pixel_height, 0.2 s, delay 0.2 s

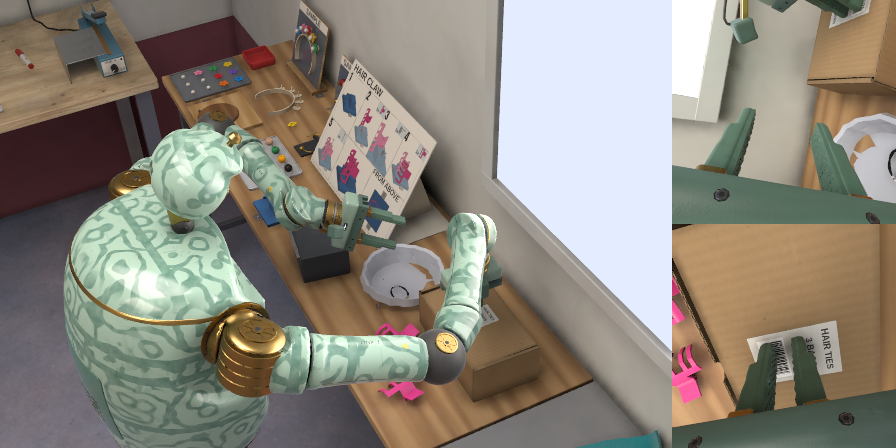R 166 1375 1347, 1 100 0, 93 -1 36, 15. L 24 1270 1486, 94 35 -3, -35 93 -12, 50. Base. Camera 1479, -5 64 77, 100 8 0

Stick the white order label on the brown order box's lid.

R468303161500500501535 L394231208500500500500
